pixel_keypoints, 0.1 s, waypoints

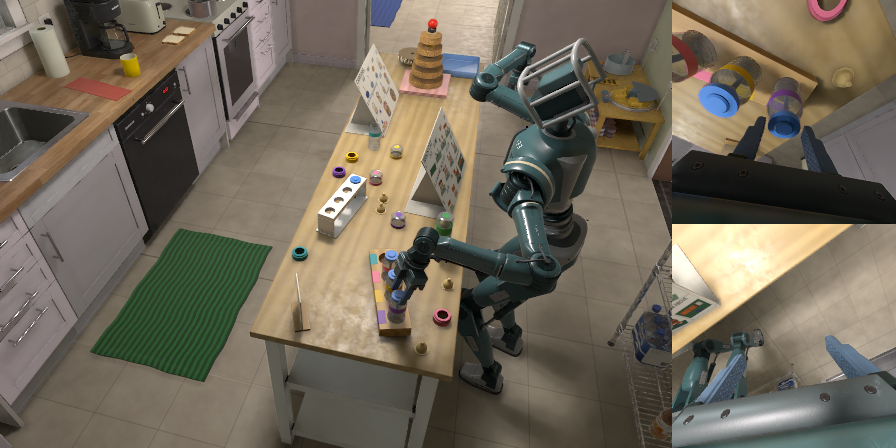R 742 -523 2128, 0 74 67, 56 -56 61, 110. L 184 204 1488, -28 76 58, 26 65 -72, 50. Base. Camera 1297, 0 -74 -67

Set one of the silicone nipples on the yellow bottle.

L585564462577620470569595467 B500500500
